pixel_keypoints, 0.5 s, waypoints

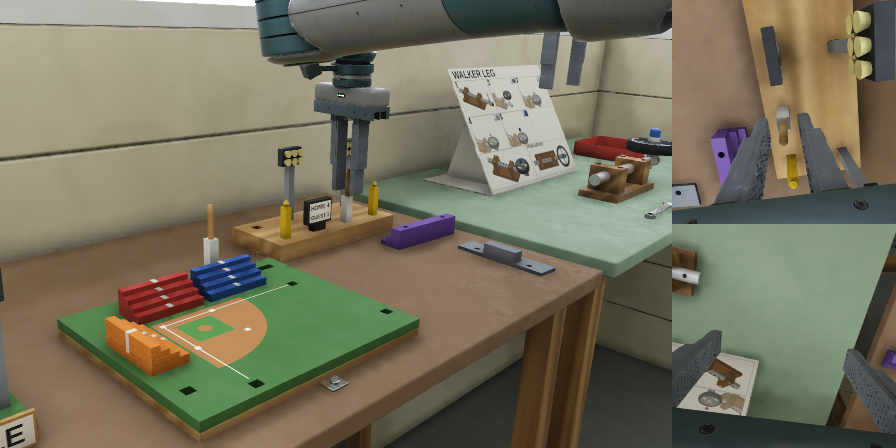R 434 -277 1298, -4 96 29, -63 20 -75, 128. L 19 -67 1141, -4 95 30, -71 -23 66, 30. Base. Camera 367, 4 -95 -29

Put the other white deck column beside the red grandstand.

R730189500736283500707288500 L513362508500461508521469508 B501500500
